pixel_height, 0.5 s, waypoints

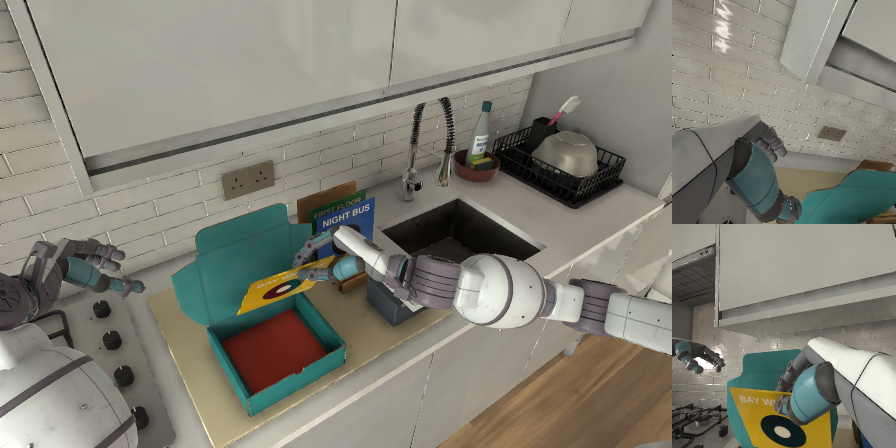R -52 589 636, -85 52 1, -37 -60 71, 0, tips 22 48 153, 30 68 154, 5 66 155. L -363 539 565, 57 64 51, 66 0 -75, 70, tips 21 -13 154, 30 -103 155, 6 -104 155. Camera 837, 1 60 80, 100 -2 0

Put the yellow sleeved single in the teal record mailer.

R284277237501500501500t502520492i499487495m501492496 L122271298500500500500t500500500i500500500m500500500
